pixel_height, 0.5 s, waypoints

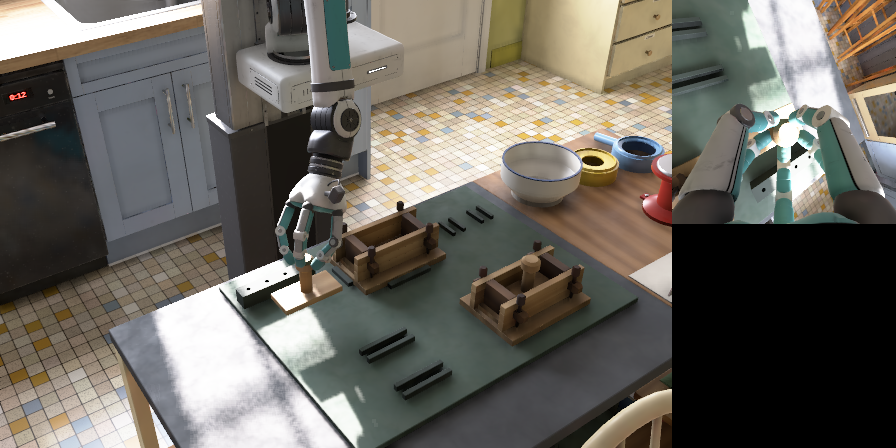R -71 807 1045, -23 79 -57, -79 19 58, 32, tips 0 -23 146, 22 -7 146, 14 20 147, -15 20 146, -22 -7 147. Base. Camera 956, -1 57 82, 100 2 0

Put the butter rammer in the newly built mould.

R343213192506500500485t500505498i493502497m496494497r504495497l507503497 B500500500
